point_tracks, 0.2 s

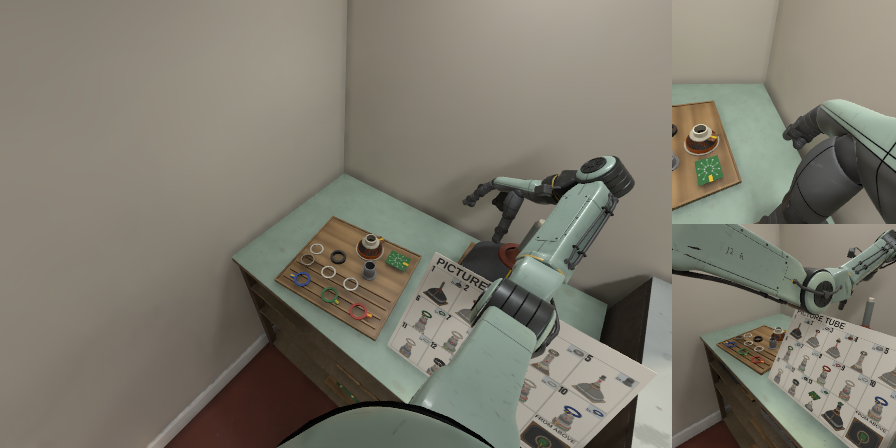R 390 -16 792, -35 69 63, -18 -71 68, 115, tips 20 -13 147, 31 126 149, 8 124 150, -13 48 80. Base. Camera 819, 0 -69 -72
0: (515.4, 181.7, 0.717)
1: (496.4, 235.9, 0.747)
2: (469.8, 200.2, 0.838)
3: (0.020, -0.013, 0.147)
4: (0.031, 0.126, 0.149)
5: (0.008, 0.124, 0.150)
6: (-0.013, 0.048, 0.080)
base: (0.000, 0.000, 0.000)

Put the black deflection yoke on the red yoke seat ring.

0: (509.6, 180.3, 0.720)
1: (492.1, 234.2, 0.751)
2: (465.1, 199.9, 0.840)
3: (0.020, -0.005, 0.148)
4: (0.031, 0.122, 0.150)
5: (0.008, 0.119, 0.149)
